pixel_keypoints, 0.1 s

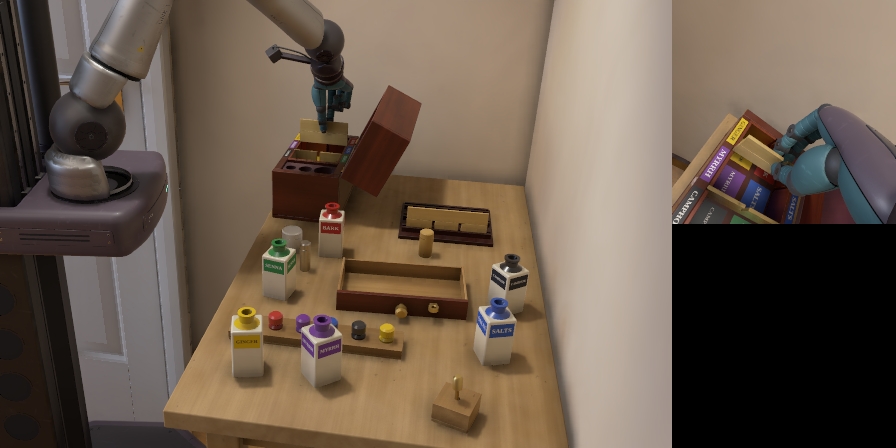R -25 -208 1567, -2 88 47, 16 -46 87, 0, tips 15 39 124, 23 53 125, 6 52 125, -10 43 56, -22 42 51. Base. Camera 667, 3 -89 -45

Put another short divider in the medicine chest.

R488271502t500516494i499494497m500491495r500499501l500500500 B500500500
